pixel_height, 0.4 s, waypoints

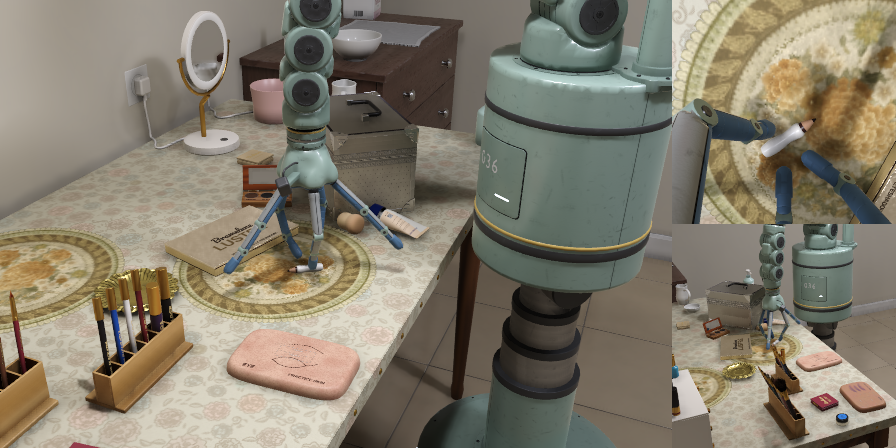R -41 592 1057, 1 100 0, -27 0 96, 32, tips 0 -23 191, 136 -44 168, 13 18 191, -13 18 192, -138 -45 166. Camera 623, 0 45 89, 100 -1 0

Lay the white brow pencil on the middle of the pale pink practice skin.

R307264013500500501499t500501499i503499497m500500500r500500500l500500500
